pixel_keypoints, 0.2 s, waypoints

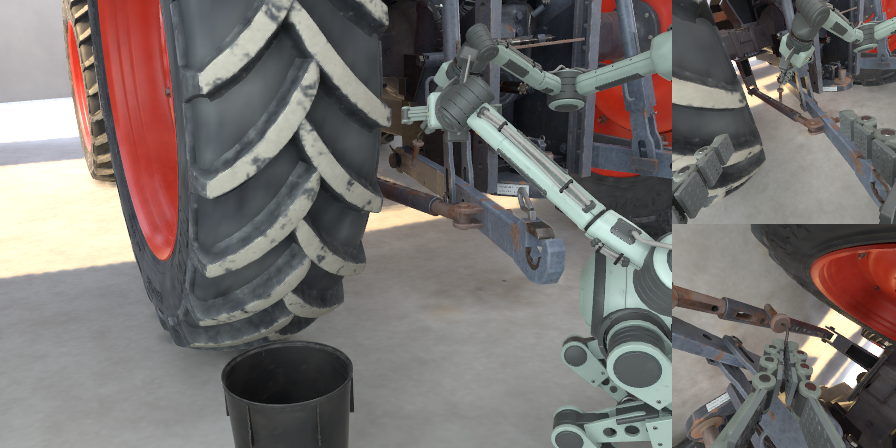R 213 -226 1574, -32 55 77, -59 -75 29, 2. L 189 -184 1185, 5 -9 100, 100 -2 -5, 116. Camera 885, -4 -96 -29

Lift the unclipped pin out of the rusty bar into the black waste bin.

R633307472604365472599356470 L617330500649337500569340500
